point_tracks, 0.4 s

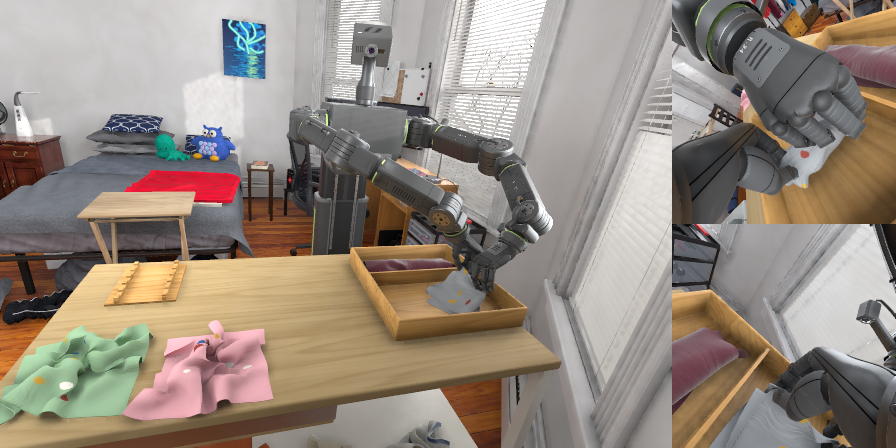R 343 122 923, -9 92 37, 96 -2 27, 0, tips 15 38 102, 19 50 107, 6 46 106, -11 39 102, -24 40 91. L 367 154 843, -5 96 26, 96 -2 26, 0, tips 17 -36 103, 18 -49 106, 7 -46 106, -10 -40 102, -23 -41 92. Base. Camera 499, 8 -93 -37
0: (470.2, 227.1, 0.879)
1: (456.7, 267.4, 0.920)
2: (462.9, 267.1, 0.926)
3: (0.015, 0.038, 0.102)
4: (0.019, 0.050, 0.107)
5: (0.006, 0.046, 0.106)
6: (-0.011, 0.039, 0.102)
7: (-0.024, 0.040, 0.091)
10: (489.5, 239.1, 0.811)
11: (484.5, 284.2, 0.846)
12: (477.8, 284.7, 0.840)
13: (0.017, -0.036, 0.103)
14: (0.018, -0.049, 0.106)
15: (0.007, -0.046, 0.106)
16: (-0.010, -0.040, 0.102)
17: (-0.023, -0.041, 0.092)
base: (0.000, 0.000, 0.000)

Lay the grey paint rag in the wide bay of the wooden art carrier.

0: (473.0, 232.6, 0.889)
1: (459.6, 272.2, 0.931)
2: (465.8, 271.8, 0.937)
3: (0.019, 0.069, 0.081)
4: (0.016, 0.023, 0.093)
5: (0.004, 0.033, 0.098)
10: (492.8, 244.7, 0.821)
11: (487.4, 288.8, 0.856)
12: (480.7, 289.4, 0.851)
13: (0.019, -0.071, 0.080)
14: (0.016, -0.023, 0.093)
15: (0.004, -0.034, 0.099)
